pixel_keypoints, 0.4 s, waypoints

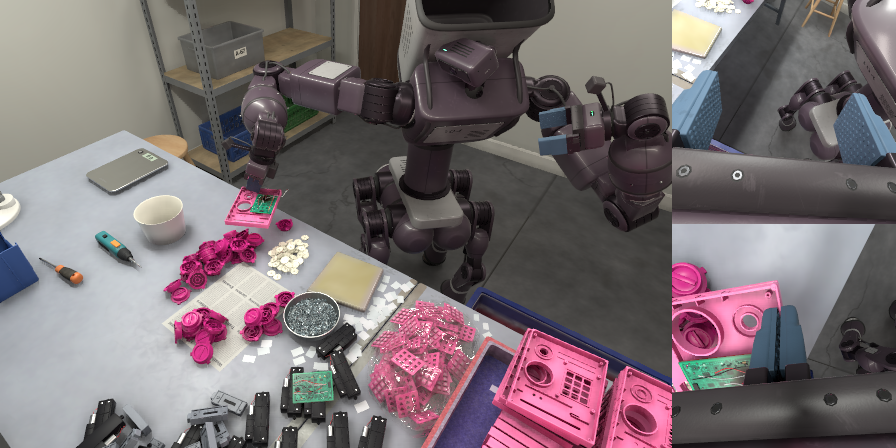R -231 -107 1198, -33 68 65, 14 -65 75, 1. L 448 -195 909, -86 6 50, 33 -68 65, 94. Camera 806, -1 -76 -65

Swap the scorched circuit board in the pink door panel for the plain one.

R448418440437477435436474430 L773348500707342500707385500
